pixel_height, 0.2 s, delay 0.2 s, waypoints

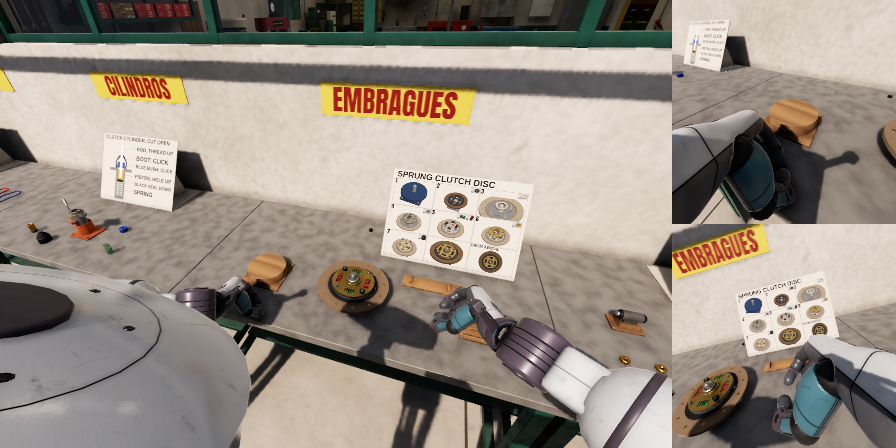R 229 583 472, -57 71 42, 59 0 81, 8, tips 24 38 133, 26 78 136, 8 54 93. L -239 703 601, 48 85 21, 43 -2 -90, 1, tips 24 -41 133, 28 -71 136, 9 -54 84. Base. Camera 704, -1 57 82, 100 2 0

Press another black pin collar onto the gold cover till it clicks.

R438311120500500500499t500499500i500500500m500500500 L258304002500500499499t501497499i501504498m500500497 B500500500
